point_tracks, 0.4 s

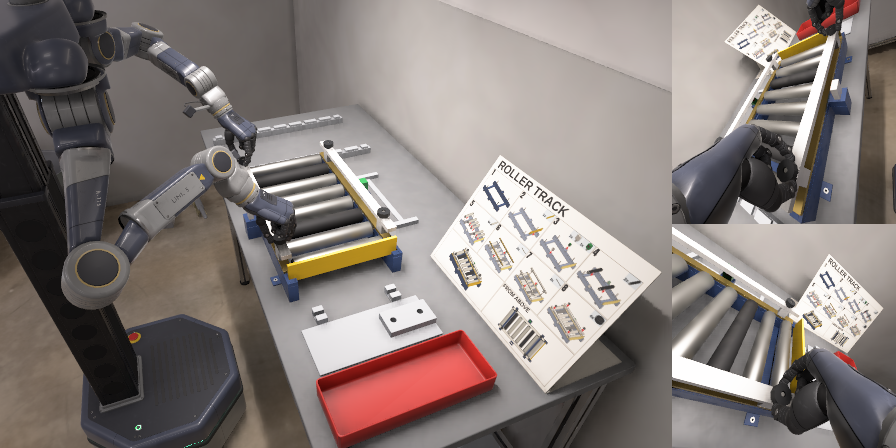R -130 30 1055, 1 79 61, 99 -8 9, 11, tips 13 29 124, 17 67 125, 7 43 65, -9 40 58, -21 40 53. L -270 -187 1339, 0 79 61, -92 -24 31, 11, tips 14 -27 124, 27 -62 125, 7 -44 63, -10 -41 57, -21 -41 51. Base. Camera 794, -1 -79 -61
0: (273.7, 192.6, 0.982)
1: (271.3, 236.7, 1.054)
2: (285.1, 235.7, 1.056)
3: (0.013, 0.029, 0.124)
4: (0.017, 0.067, 0.125)
5: (0.007, 0.043, 0.065)
6: (-0.009, 0.040, 0.058)
7: (-0.021, 0.040, 0.053)
10: (236.7, 120.2, 1.265)
11: (237.7, 157.4, 1.344)
12: (246.8, 159.5, 1.334)
13: (0.014, -0.027, 0.124)
14: (0.027, -0.062, 0.125)
15: (0.007, -0.044, 0.063)
16: (-0.010, -0.041, 0.057)
17: (-0.021, -0.041, 0.051)
base: (0.000, 0.000, 0.000)

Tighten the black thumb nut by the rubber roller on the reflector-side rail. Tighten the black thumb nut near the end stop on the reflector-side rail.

0: (273.7, 192.4, 0.981)
1: (274.0, 235.6, 1.056)
2: (282.4, 236.7, 1.053)
3: (0.021, 0.061, 0.110)
4: (0.020, 0.035, 0.112)
5: (0.007, 0.044, 0.063)
6: (-0.010, 0.041, 0.057)
7: (-0.021, 0.041, 0.052)
10: (236.6, 120.2, 1.264)
11: (239.8, 157.4, 1.343)
12: (244.2, 159.6, 1.332)
13: (0.020, -0.060, 0.112)
14: (0.021, -0.034, 0.112)
15: (0.007, -0.045, 0.063)
16: (-0.010, -0.043, 0.056)
